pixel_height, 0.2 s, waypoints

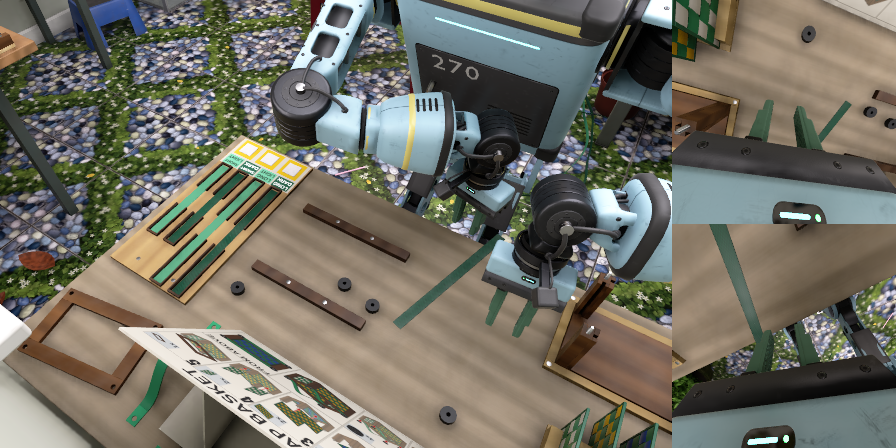R 248 705 579, 0 100 0, -68 0 73, 30. L 254 648 338, -13 96 -24, -88 0 48, 30. Base. Camera 758, 0 78 63, 100 0 0

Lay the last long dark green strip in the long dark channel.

R496223049499503499500 L504321111500500500500 B500500500
